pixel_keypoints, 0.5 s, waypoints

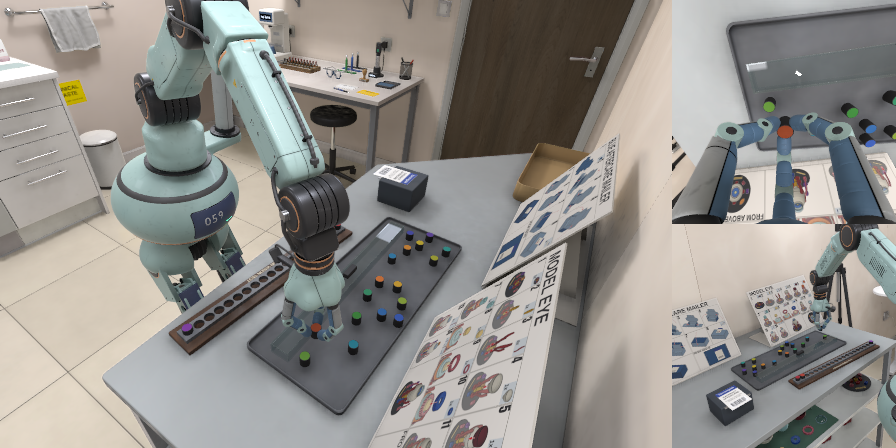R -36 180 640, -2 81 58, 95 -17 27, 14, tips 0 -13 146, 14 8 146, -13 8 146. Base. Camera 604, 2 -81 -58

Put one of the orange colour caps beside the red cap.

R484507658479581644488576641t500512494i485492491m515492491 B500500500
